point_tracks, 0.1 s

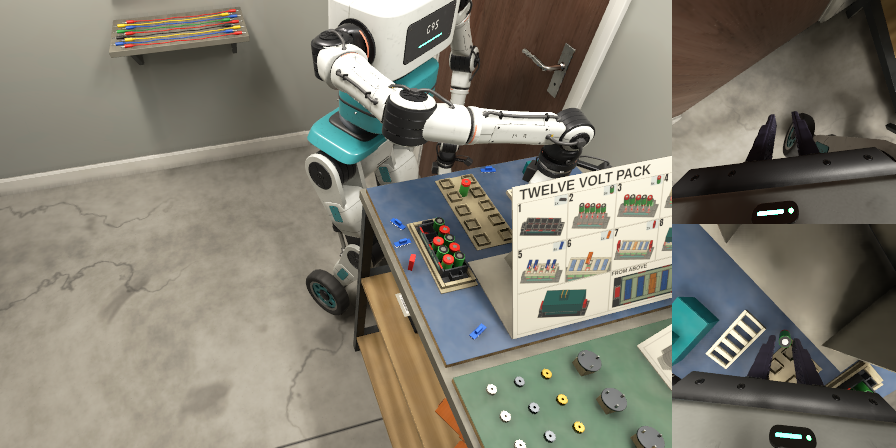R 427 3 1016, 0 67 74, -61 59 -54, 32. L 418 -121 1864, 0 67 74, -13 73 -67, 30. Base. Camera 1672, 0 -67 -74
0: (544.3, 184.8, 0.927)
1: (530.2, 217.5, 1.030)
2: (521.3, 231.2, 1.002)
10: (441.9, 171.5, 1.775)
11: (436.9, 197.8, 1.848)
12: (436.6, 189.5, 1.881)
base: (0.000, 0.000, 0.000)

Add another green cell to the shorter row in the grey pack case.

0: (543.6, 185.9, 0.929)
1: (526.9, 222.6, 1.024)
2: (523.5, 227.8, 1.013)
